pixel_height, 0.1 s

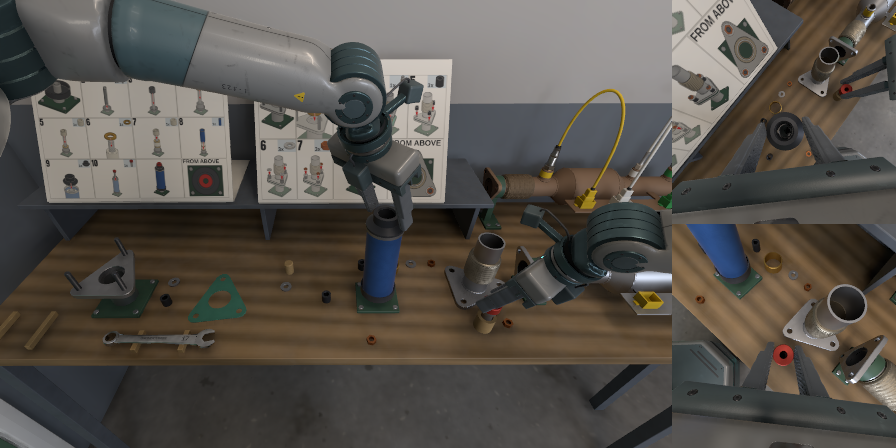R 296 512 390, -23 91 34, 82 0 57, 35. L 91 355 458, 28 91 29, 71 0 -70, 64. Base. Head 0 40. Camera 594, 0 64 77, 100 0 0

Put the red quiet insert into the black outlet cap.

R493296090500500500465 L385208247500500499540 B500500500
